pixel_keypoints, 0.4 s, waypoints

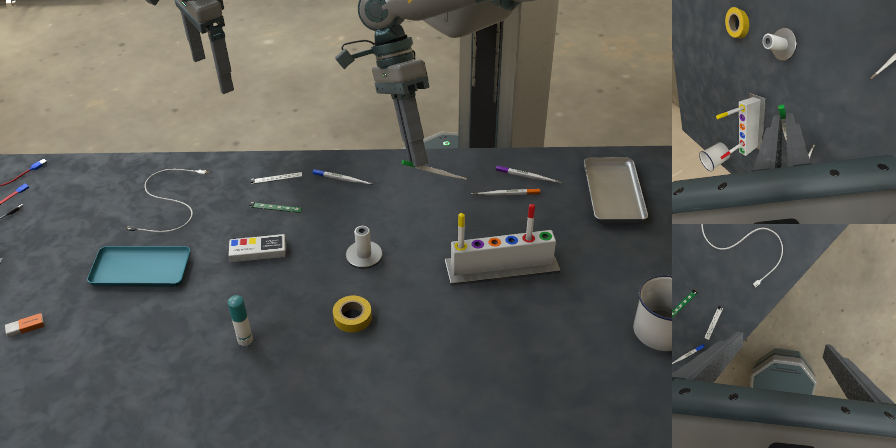R -243 -302 1642, 9 72 69, -49 -57 66, 128. L 140 -114 1444, 24 94 24, -30 -16 94, 8. Camera 1046, -9 -73 -68

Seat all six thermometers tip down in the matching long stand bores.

R364188500391295500362245500 L608291477616399459625396466
